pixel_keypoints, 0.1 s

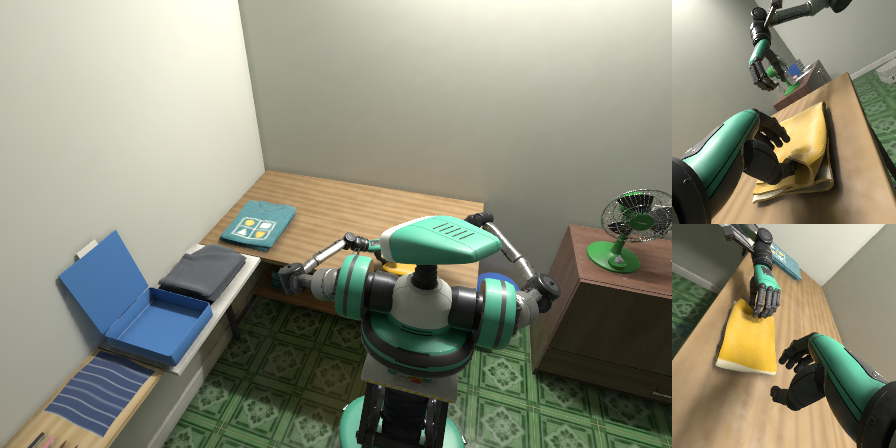R 456 94 1659, -4 76 65, -82 -40 41, 36, tips 15 21 124, 21 73 125, 4 73 125, -12 73 121, -27 75 110. L 244 158 1731, 55 64 54, -84 47 29, 28, tips 15 -25 124, 21 -68 125, 4 -68 125, -12 -69 122, -28 -71 109. Base. Camera 1238, -3 -79 -61

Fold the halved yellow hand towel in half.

R613500500614537498600527502t500500500i500500500r500500500l500500500 L542526500549556500559549501t500500500i500500500r500501500 B500500500
